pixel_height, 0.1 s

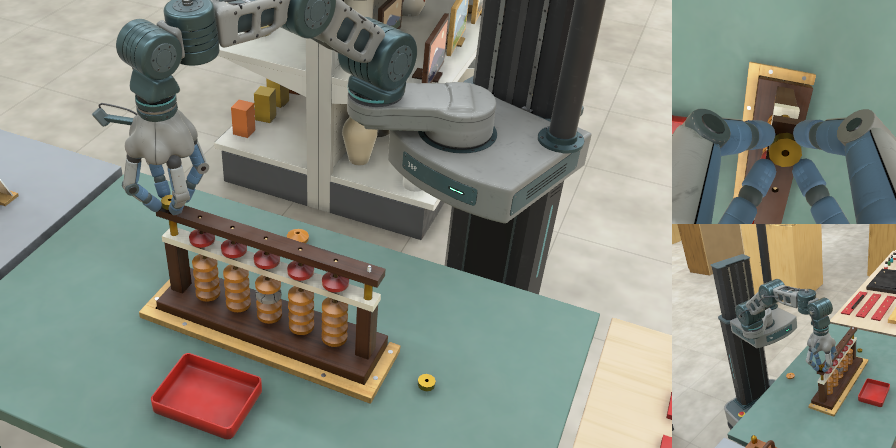R -256 819 1090, 0 100 0, 86 0 51, 29, tips 0 -24 157, 24 0 157, 0 24 158, -23 0 156. Base. Camera 1044, 1 62 78, 100 -1 0

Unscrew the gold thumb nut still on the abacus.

R168196226500555500509t500496500i505500500m500505500r495500500 B500500500
